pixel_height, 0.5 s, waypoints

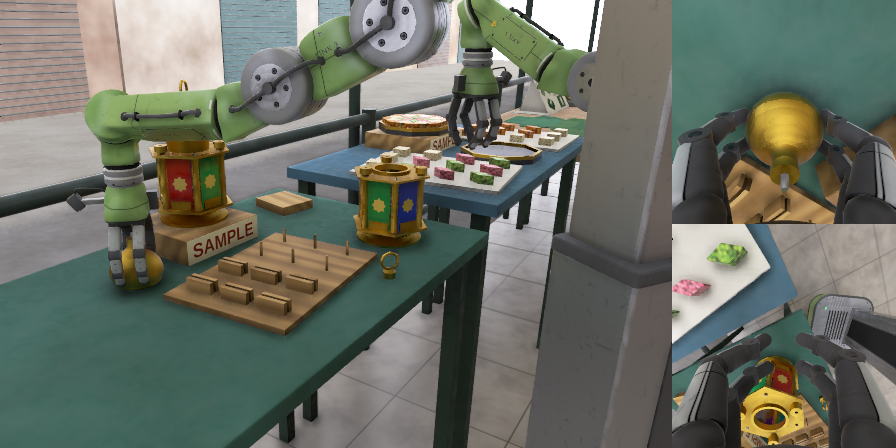R 287 227 1159, 1 100 0, 49 0 -87, 26, tips 19 -21 146, 18 21 147, -18 21 147, -18 -21 146. L -341 392 872, 1 100 0, -18 0 98, 73, tips 19 45 146, 18 -44 146, -18 -44 146, -18 45 147. Base. Camera 422, 0 34 94, 100 0 0

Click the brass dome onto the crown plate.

R471139195500500500500t500500500i500500500m500500500r500500500 L134251058500500500484t500464491i500552482m500551482r500447481 B499500500
